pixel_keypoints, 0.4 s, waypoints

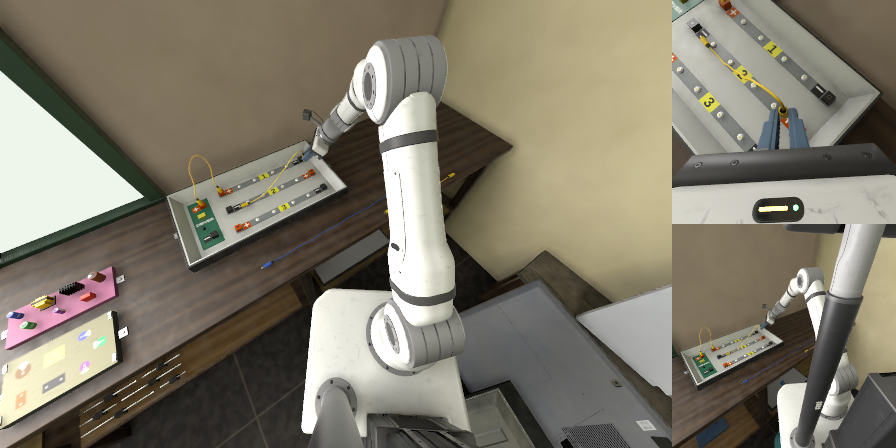R -110 -250 826, -61 30 73, 13 -87 47, 11. Camera 686, 0 -53 -85

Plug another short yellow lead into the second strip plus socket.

R494381585476409574476404568
